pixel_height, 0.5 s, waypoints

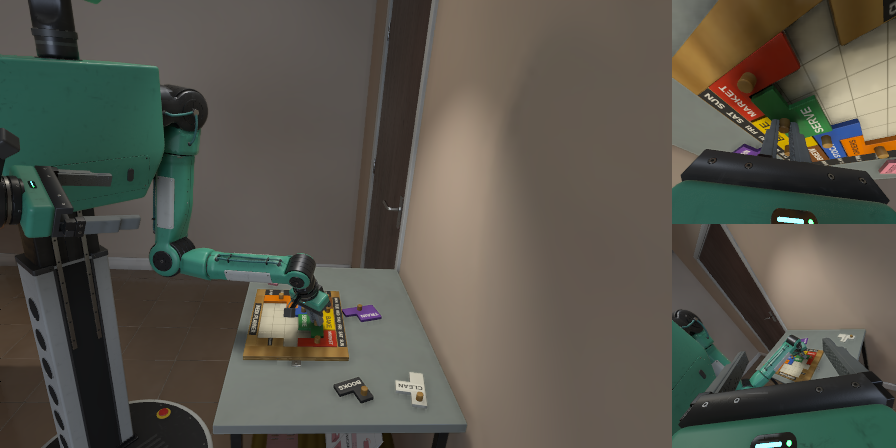R -324 208 586, 67 17 72, 66 30 -69, 110. L -7 687 1004, 24 92 31, -80 0 61, 15. Base. Camera 727, 3 36 93, 100 -7 0

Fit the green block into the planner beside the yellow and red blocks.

R115199518500500500500 L316319036500500500510 B500500500
